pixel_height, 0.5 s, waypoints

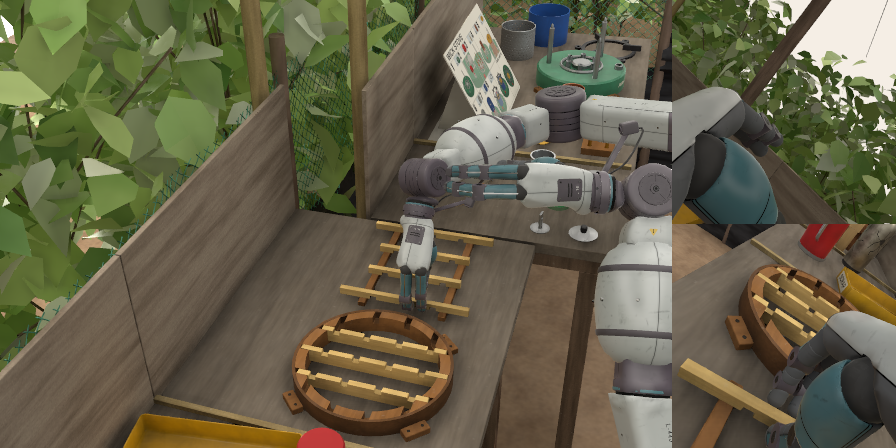R 115 1090 1345, -1 100 -6, -35 -6 -94, 15, tips 22 40 153, 34 75 155, 9 76 154. L 198 670 1137, -75 19 64, 66 29 69, 119, tips 21 13 152, 30 -130 154, 6 -130 154. Camera 1123, -3 55 83, 100 5 0

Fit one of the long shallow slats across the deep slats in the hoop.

R417298031500499500485t500504499i499495499m500497499 L481171454
